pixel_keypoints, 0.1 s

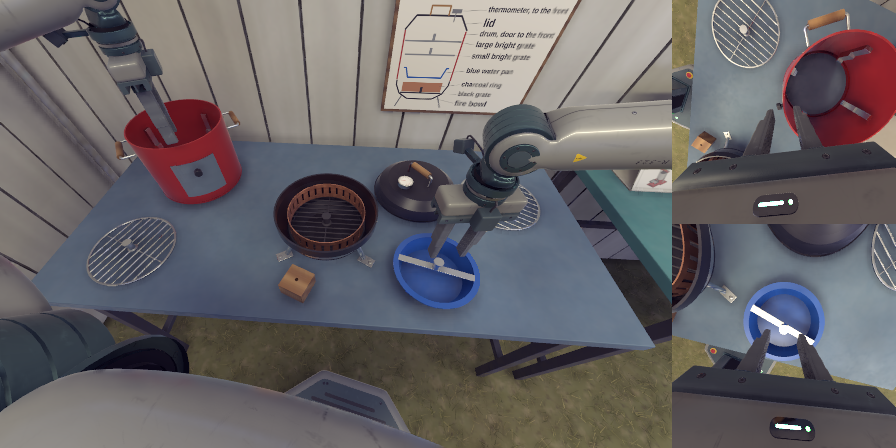R 230 53 542, 0 62 79, 100 -5 4, 50. L -379 -208 598, 0 61 79, -40 -72 56, 36. Camera 581, 0 -62 -79

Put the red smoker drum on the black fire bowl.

R633480500 L315315569342378557344397560
